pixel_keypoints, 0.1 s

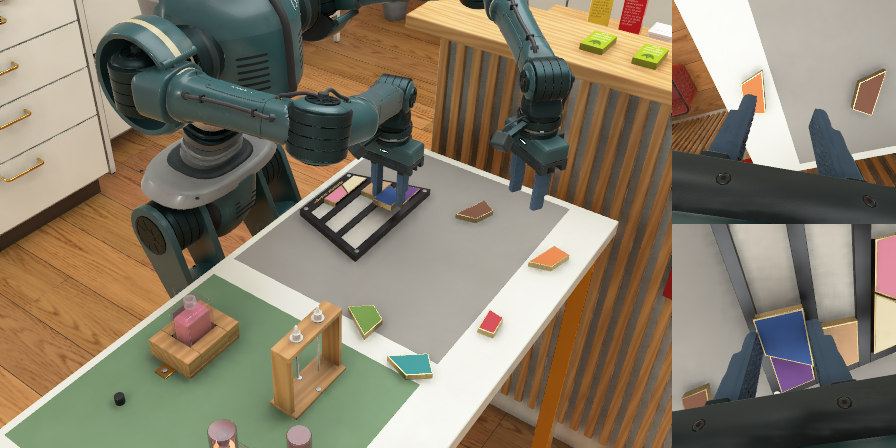R 98 -56 1486, 0 79 61, -80 -37 47, 40. L 316 -51 1330, 0 80 61, -42 -55 72, 48. Base. Camera 911, 0 -79 -61

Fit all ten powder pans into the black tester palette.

R555378501563467504540452501 L698359500 B500500500
